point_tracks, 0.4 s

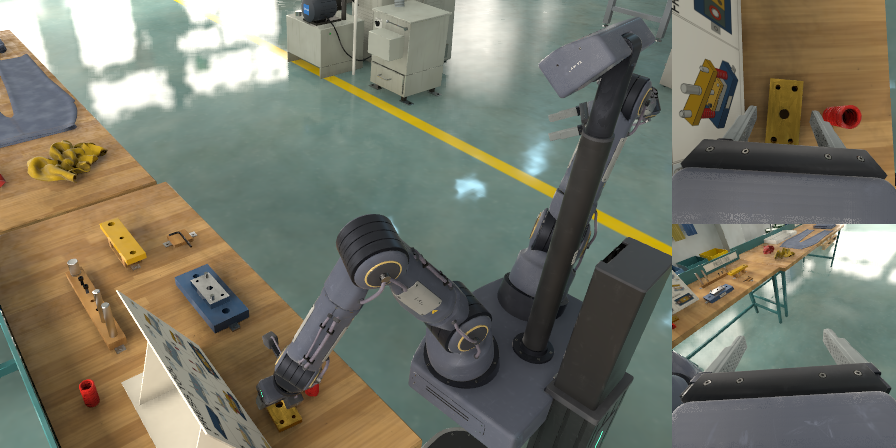R 596 -266 1600, -87 19 45, 28 -55 78, 110. L -123 372 1265, -24 49 84, 87 -27 41, 76. Base. Camera 1087, 2 -81 -58
0: (599.7, 113.6, 1.546)
1: (552.8, 136.1, 1.549)
2: (552.4, 116.0, 1.651)
10: (287.8, 379.9, 1.165)
11: (297.8, 386.1, 1.285)
12: (257.5, 403.6, 1.245)
base: (0.000, 0.000, 0.000)

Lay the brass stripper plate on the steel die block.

0: (599.7, 113.6, 1.546)
1: (552.7, 136.1, 1.550)
2: (552.4, 116.0, 1.651)
10: (287.6, 380.1, 1.166)
11: (297.8, 386.4, 1.286)
12: (257.5, 403.8, 1.247)
